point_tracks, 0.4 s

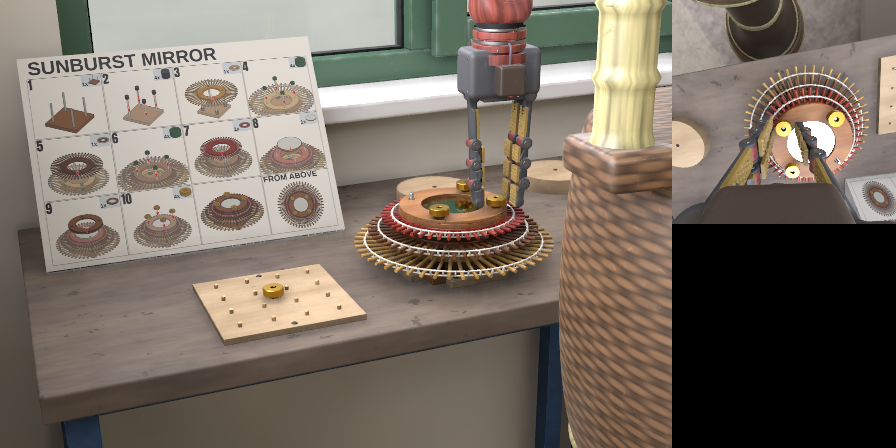R 203 -45 1204, 3 94 33, -98 10 -19, 33. Camera 474, -3 -94 -33
0: (497.0, 93.9, 1.164)
1: (514.4, 185.3, 1.209)
2: (474.8, 189.2, 1.199)

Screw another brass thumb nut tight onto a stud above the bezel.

0: (496.4, 94.0, 1.165)
1: (508.8, 186.5, 1.205)
2: (479.8, 188.2, 1.203)
